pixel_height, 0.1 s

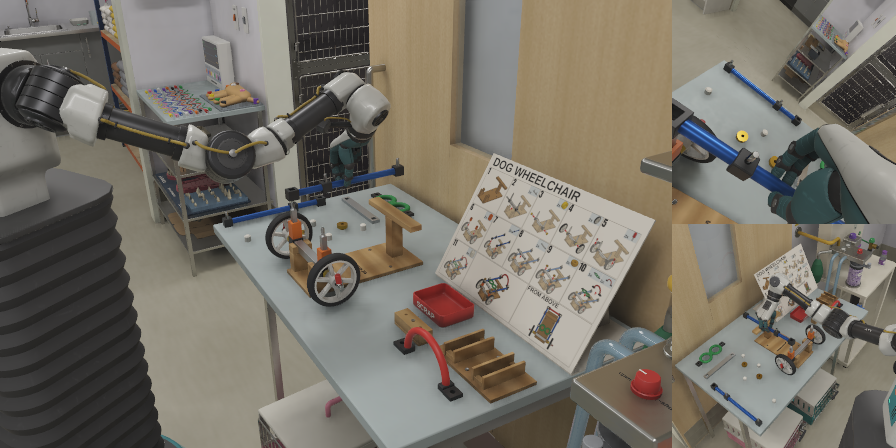R -7 540 1412, 0 100 0, -44 0 90, 11, tips 15 34 124, 24 59 125, 6 60 125, -10 42 56, -22 42 51. Base. Camera 734, -2 42 91, 100 5 0

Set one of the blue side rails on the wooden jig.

R343180191500500500489t502516494i499491497m500491496r500500500l501499501 B500500500
